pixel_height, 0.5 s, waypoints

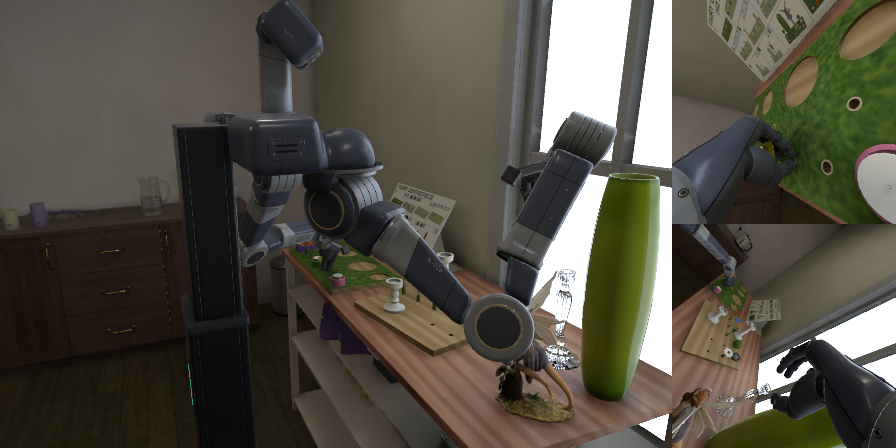R 388 216 896, 29 89 36, -15 -33 93, 30, tips 14 24 125, 24 69 125, 7 69 125, -10 40 66, -22 39 60. L -50 601 1684, -30 91 27, -54 7 -84, 1, tips 15 -37 124, 24 -52 125, 6 -56 125, -10 -43 56, -22 -42 51. Base. Camera 638, 0 25 97, 100 2 0

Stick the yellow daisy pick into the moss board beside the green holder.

R541210422500500500499t500501500i500500500m500500500r500501499l501500499 L329263054500499500509t500505500i501495500m500495500r500500500l501500500 B500500500
